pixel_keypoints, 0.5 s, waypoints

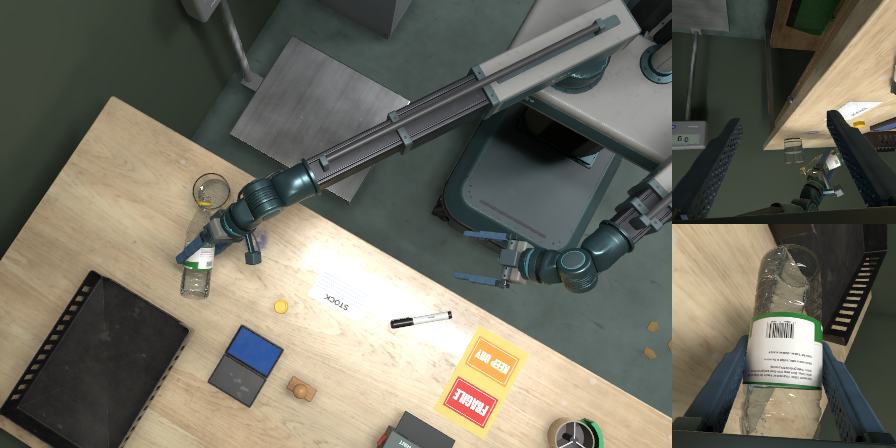R -298 70 1323, -68 49 56, -63 1 -78, 58. L 275 66 1327, -74 -9 67, -26 95 -16, 80. Camera 1401, 0 -16 -99

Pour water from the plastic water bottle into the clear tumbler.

R393510501372543502346550505 L680556500622579500633511500
